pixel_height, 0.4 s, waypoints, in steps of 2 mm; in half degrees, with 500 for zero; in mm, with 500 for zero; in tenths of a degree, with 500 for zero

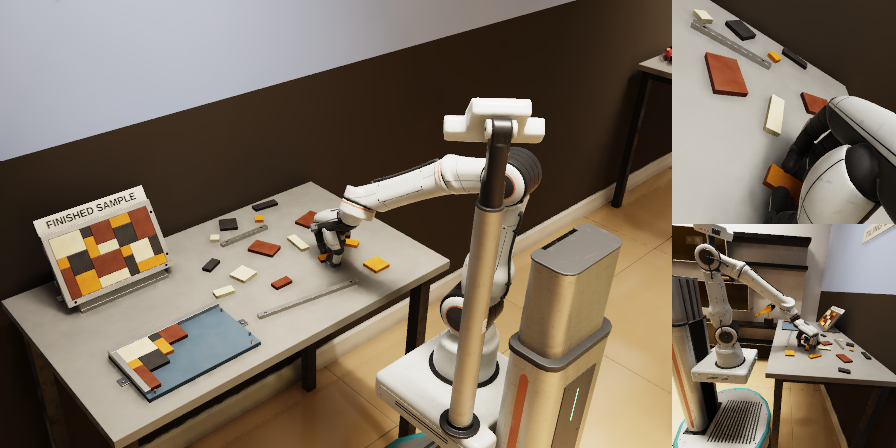R -6 1131 1689, -2 100 6, -39 -6 92, 7, tips 24 45 154, 25 86 156, 9 61 93, -14 58 83, -30 58 75. Base. Camera 1982, 1 52 86, 100 -2 0

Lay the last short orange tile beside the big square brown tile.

R326253434500500500493t501510496i502491496m500502496r499502496l500501497 B500500500
